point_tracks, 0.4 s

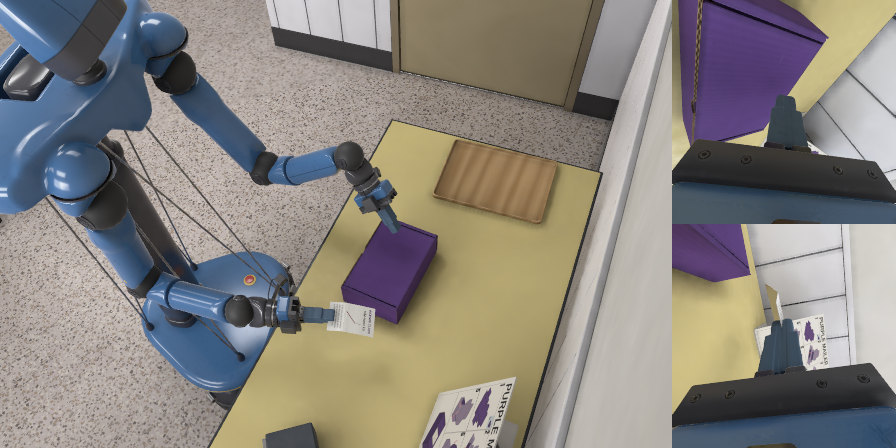R -15 222 1437, 99 3 -13, -8 -57 -82, 0. L 154 7 1558, 54 80 26, 74 -30 -61, 0. Base. Camera 2189, -11 -58 -81
0: (280.1, 312.4, 1.452)
1: (329.2, 316.9, 1.446)
2: (328.4, 313.2, 1.429)
10: (369.6, 188.5, 1.526)
11: (396.9, 224.6, 1.552)
12: (390.8, 226.9, 1.564)
base: (0.000, 0.000, 0.000)

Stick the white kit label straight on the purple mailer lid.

0: (291.0, 293.8, 1.478)
1: (338.8, 301.2, 1.468)
2: (338.2, 297.4, 1.451)
10: (372.8, 190.3, 1.515)
11: (398.5, 228.4, 1.537)
12: (392.8, 229.9, 1.551)
